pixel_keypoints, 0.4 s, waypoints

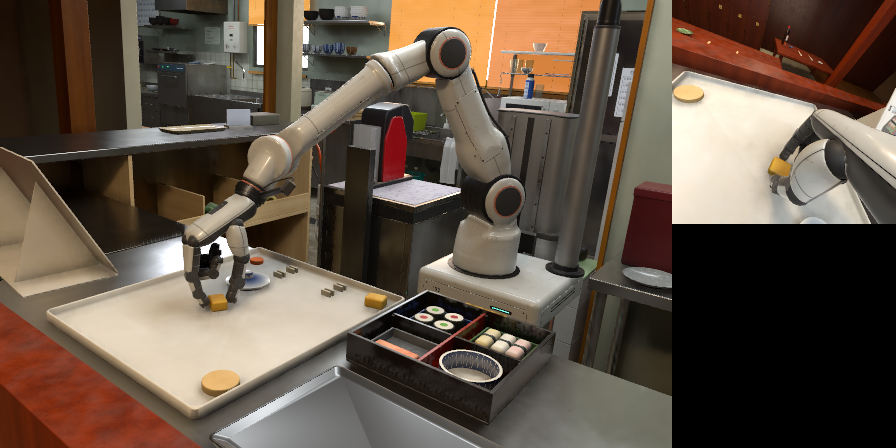R -226 135 1077, 3 99 13, -90 9 -42, 14, tips 21 42 177, 22 93 178, 9 61 105, -14 57 94, -31 56 84. Base. Camera 1407, 5 -96 -28

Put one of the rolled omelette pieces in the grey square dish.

R378511500387603497377605503t501505498i501495499m500500496r500500496l501501496
